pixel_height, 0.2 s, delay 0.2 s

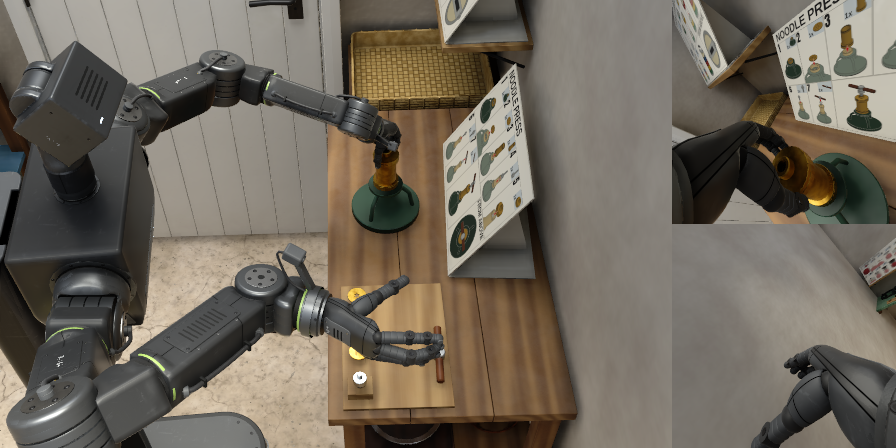R 69 847 578, 94 4 35, 35 -2 -94, 81, tips 13 -10 103, 18 89 104, 3 90 105, -11 90 102, -24 88 86. L 61 1290 1304, 0 100 0, -51 0 -86, 55, tips 12 -5 105, 20 -72 105, 5 -73 105, -8 -34 56, -18 -33 50. Base. Camera 1473, -3 76 65, 100 4 0

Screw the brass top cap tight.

R417310626500500500500 L385153183500524500482t501485499i499510500m500509499r500500497l501500497 B500500500
